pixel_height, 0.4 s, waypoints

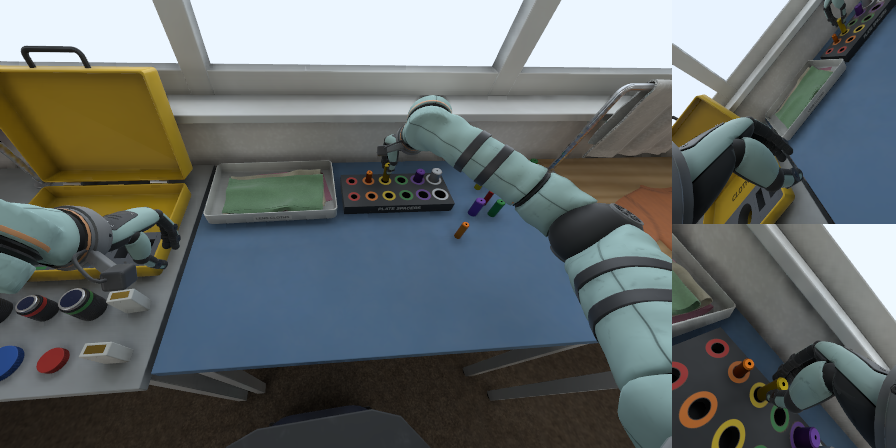R 147 418 506, 0 100 0, -13 0 99, 11, tips 13 26 105, 19 50 106, 4 50 105. L -248 343 200, 0 100 0, -4 0 -100, 20, tips 13 -23 105, 18 -55 105, 3 -56 105. Base. Head -8 38. Camera 491, 3 79 61, 100 -4 0

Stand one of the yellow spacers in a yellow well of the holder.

R386170059500500500489t502511497i499491497m500497500 L165252148500500500501t500500500m500500500 B500500500 E499500
